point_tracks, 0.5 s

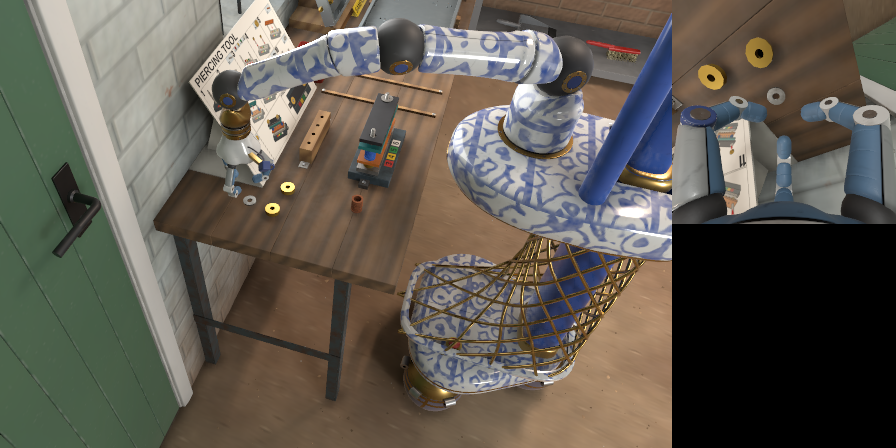R -209 -91 1283, -4 66 75, -97 14 -17, 42, tips 0 -29 132, 25 14 133, -25 15 133. Base. Camera 1745, 5 -66 -75
0: (236.9, 141.4, 1.193)
1: (255.7, 180.5, 1.289)
2: (228.1, 184.2, 1.278)
3: (0.000, -0.029, 0.132)
4: (0.025, 0.014, 0.133)
5: (-0.025, 0.015, 0.133)
base: (0.000, 0.000, 0.000)

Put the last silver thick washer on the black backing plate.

0: (242.2, 154.8, 1.235)
1: (259.3, 192.1, 1.330)
2: (232.6, 195.4, 1.319)
4: (0.026, 0.014, 0.133)
5: (-0.025, 0.014, 0.133)
